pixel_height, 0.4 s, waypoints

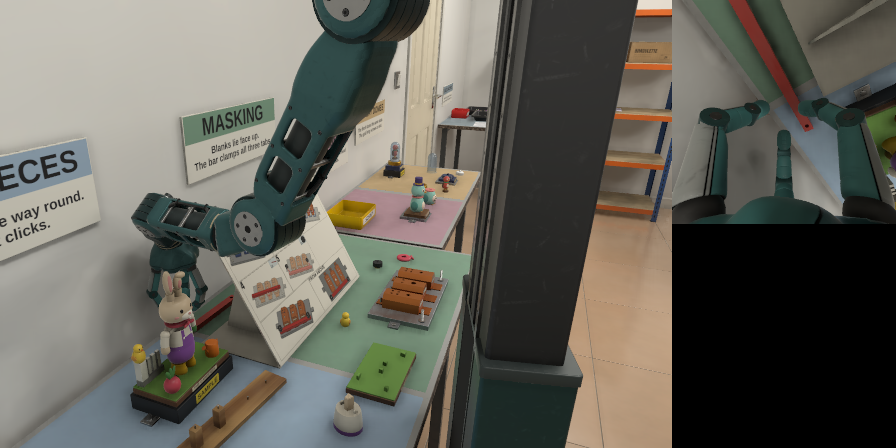R -322 525 912, 2 100 8, 10 7 -99, 40, tips 0 -29 152, 24 14 152, -25 14 152. Base. Camera 601, 0 36 93, 100 0 0

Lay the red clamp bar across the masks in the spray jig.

R184301072500502498501t500500500i500500500m500500500 B500500500
